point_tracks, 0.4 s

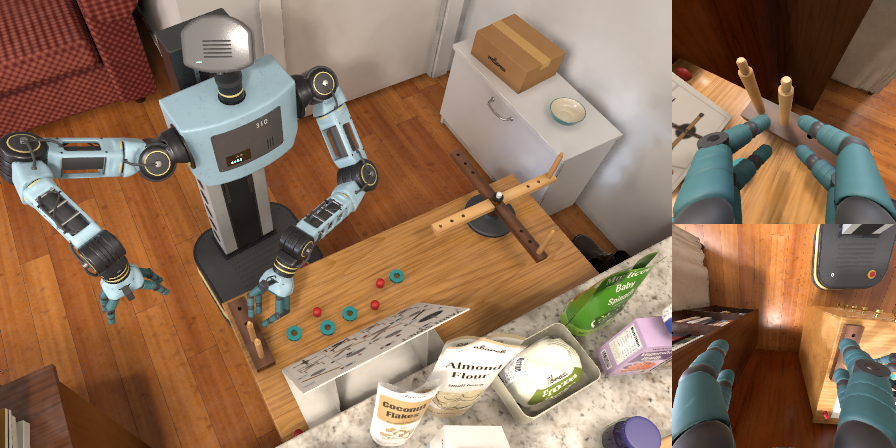R -464 174 1254, -2 54 84, 83 -46 31, 112, tips 19 -66 131, 19 66 131, -19 66 131, -19 -66 131. L -189 236 1398, -41 87 27, -82 -49 29, 27, tips 19 22 131, 19 -22 131, -19 -21 131, -19 21 131. Base. Camera 2087, 2 -54 -84
0: (117.7, 274.3, 1.153)
1: (106.8, 312.7, 1.233)
2: (160.8, 284.1, 1.274)
3: (0.019, -0.066, 0.131)
4: (0.019, 0.066, 0.131)
5: (-0.019, 0.066, 0.131)
6: (-0.019, -0.066, 0.131)
10: (279.7, 275.5, 1.365)
11: (254.6, 309.7, 1.405)
12: (268.9, 319.5, 1.391)
13: (0.019, 0.022, 0.131)
14: (0.019, -0.022, 0.131)
15: (-0.019, -0.021, 0.131)
16: (-0.019, 0.021, 0.131)
base: (0.000, 0.000, 0.000)

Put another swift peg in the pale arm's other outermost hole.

10: (277.1, 281.7, 1.372)
11: (251.8, 315.6, 1.411)
12: (266.1, 325.5, 1.397)
13: (0.019, 0.021, 0.131)
14: (0.019, -0.021, 0.131)
